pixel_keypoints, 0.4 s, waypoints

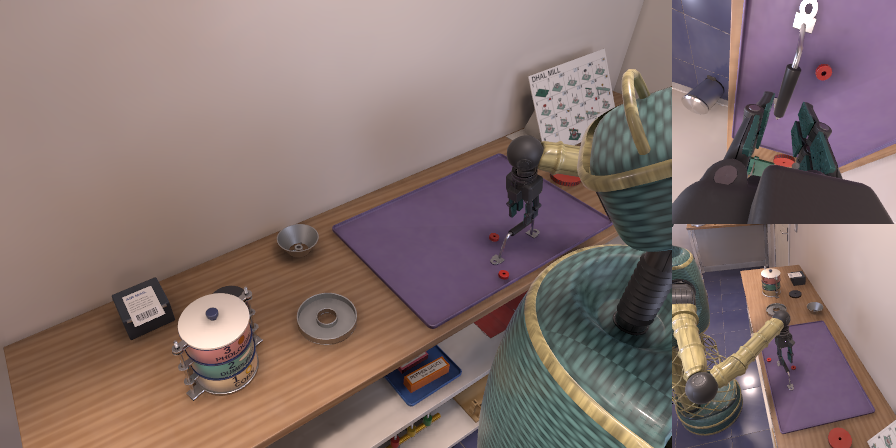R 528 -34 1491, 25 62 75, -62 -49 61, 36. Base. Camera 1087, -3 -76 -65

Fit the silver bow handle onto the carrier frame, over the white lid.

R689438503697486504680472503 B500500500
